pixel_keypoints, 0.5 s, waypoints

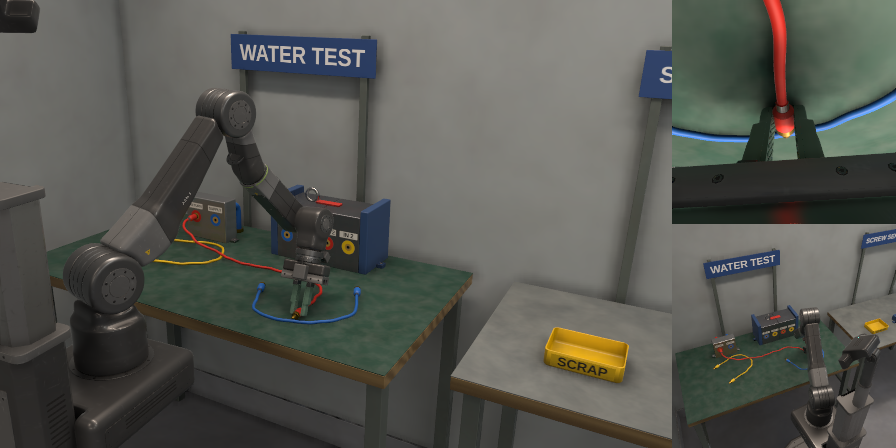R -92 215 1551, -18 98 -8, 93 14 -35, 18. Base. Camera 712, 2 -95 -32

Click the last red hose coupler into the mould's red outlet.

R470536501458606498466608503 B500500500
